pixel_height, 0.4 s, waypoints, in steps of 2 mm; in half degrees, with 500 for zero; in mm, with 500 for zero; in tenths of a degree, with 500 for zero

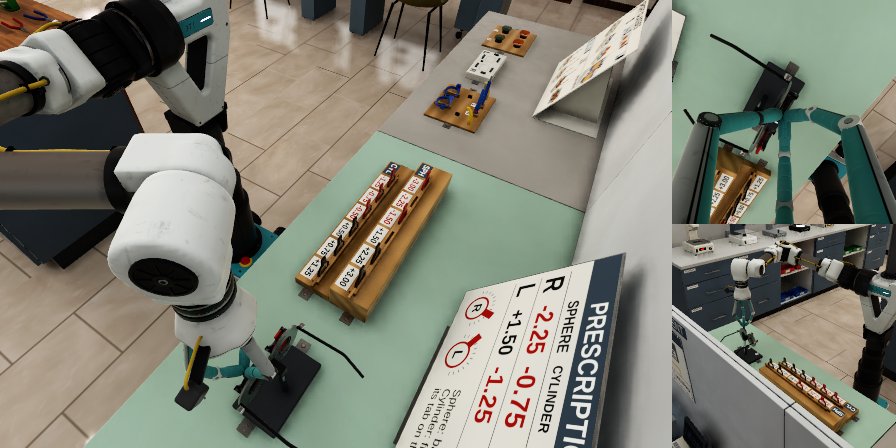R -112 524 168, 1 100 -1, -85 2 53, 1, tips 0 -9 199, 5 3 199, -4 3 199. Base. Camera 1542, 2 78 63, 100 -3 0

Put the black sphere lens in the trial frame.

R245370503500500499499t500510497i489493495m512492495 B499500500
